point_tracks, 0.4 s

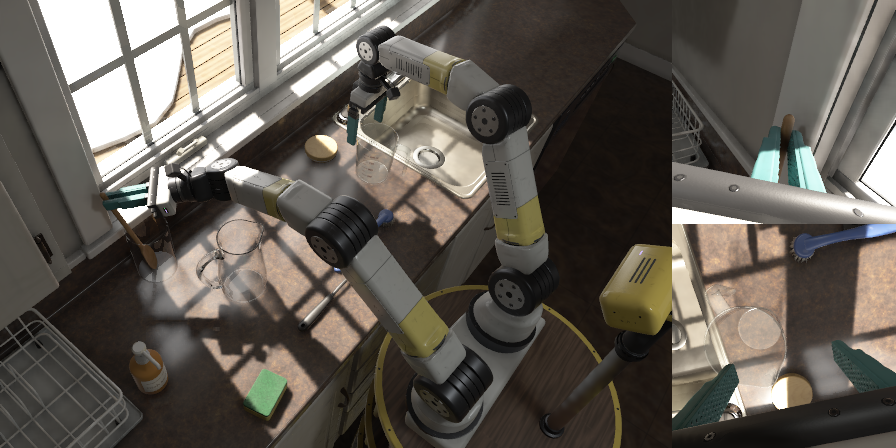R 79 -257 1590, -7 62 78, -62 59 -51, 110. L -497 -51 1302, -98 18 5, -11 -79 60, 11. Camera 1294, 7 -62 -79
0: (369.2, 91.9, 1.495)
1: (378.4, 115.2, 1.623)
2: (349.5, 139.7, 1.556)
10: (162.3, 190.2, 1.296)
11: (110.4, 194.6, 1.312)
12: (108.7, 205.5, 1.293)

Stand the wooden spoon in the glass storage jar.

0: (369.2, 92.0, 1.495)
1: (378.4, 115.3, 1.623)
2: (349.5, 139.8, 1.556)
10: (162.1, 190.3, 1.296)
11: (110.9, 189.9, 1.320)
12: (107.8, 210.4, 1.285)
